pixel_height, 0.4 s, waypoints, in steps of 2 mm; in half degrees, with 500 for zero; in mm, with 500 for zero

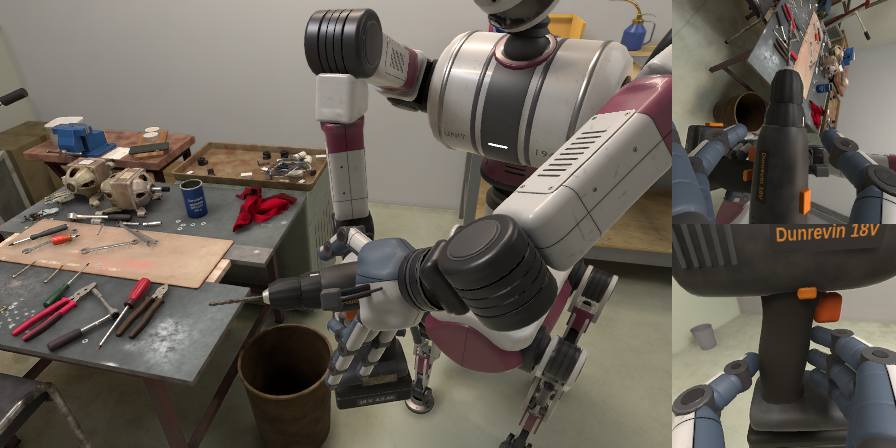R 42 478 474, 12 11 -99, -99 1 -12, 42, tips 0 -31 145, 23 32 147, 0 29 146, -23 32 146. L -17 361 426, -59 55 59, -10 -77 63, 71, tips 0 45 145, 23 -102 130, 0 -43 147, -23 -102 130. Camera 1319, -2 53 85, 100 4 0

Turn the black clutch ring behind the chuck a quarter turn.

R377325423499500502485t500527490i500483496m500486496r500484496 L317289469499500499473t500490500i500501501m500514499r500501501
